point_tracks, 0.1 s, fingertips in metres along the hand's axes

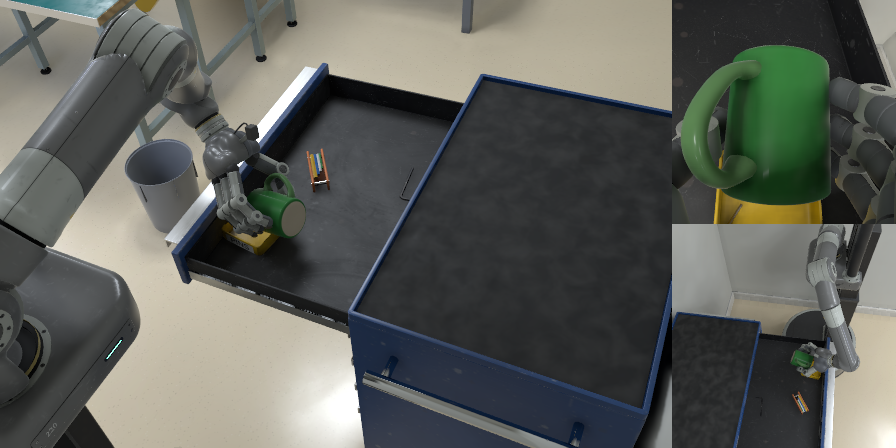R -124 -23 1371, 57 82 9, -62 49 -61, 70, tips 0 -51 176, 30 40 178, 0 42 178, -30 38 178. Camera 1062, -9 -68 -73
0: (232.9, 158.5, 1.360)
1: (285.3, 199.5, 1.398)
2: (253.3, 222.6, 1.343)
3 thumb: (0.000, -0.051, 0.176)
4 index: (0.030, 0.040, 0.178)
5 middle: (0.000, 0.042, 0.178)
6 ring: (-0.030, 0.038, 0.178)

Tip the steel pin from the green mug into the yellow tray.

0: (227.4, 159.8, 1.372)
1: (280.2, 199.9, 1.395)
2: (252.9, 219.2, 1.349)
3 thumb: (0.000, -0.020, 0.170)
4 index: (0.030, 0.022, 0.175)
5 middle: (0.000, 0.025, 0.175)
6 ring: (-0.030, 0.021, 0.175)
